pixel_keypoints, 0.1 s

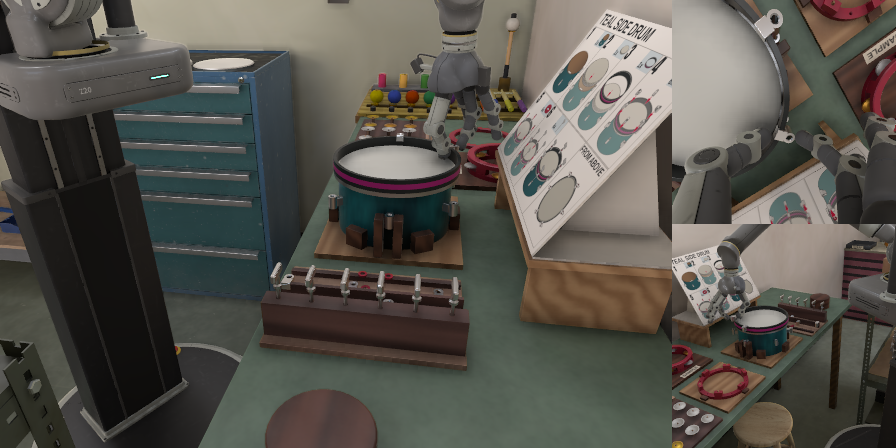R 229 -158 958, 7 86 51, 76 -38 54, 32, tips 0 -29 176, 30 101 173, 0 26 178, -30 100 174. Base. Camera 468, -2 -88 -47

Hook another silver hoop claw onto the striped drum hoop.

R619283499608381500623371497t500500500i500499500m500500500r500500500 B500500500
